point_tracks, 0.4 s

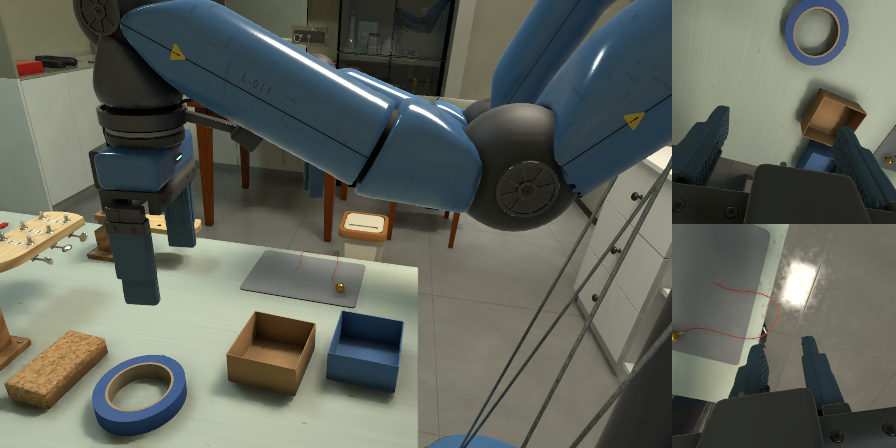R -48 -75 910, -6 89 45, -30 -44 85, 32. L -171 36 435, -6 89 45, 2 -44 90, 94. Camera 483, 6 -89 -45
0: (314.0, 129.7, 0.856)
1: (315.3, 191.6, 0.888)
2: (308.9, 182.2, 0.932)
10: (146.6, 141.5, 0.381)
11: (182.2, 232.8, 0.486)
12: (138.3, 293.3, 0.384)

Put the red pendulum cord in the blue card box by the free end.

0: (308.5, 142.8, 0.820)
1: (312.1, 205.3, 0.859)
2: (300.9, 197.7, 0.889)
10: (146.6, 141.5, 0.381)
11: (182.1, 232.8, 0.486)
12: (138.2, 293.3, 0.384)
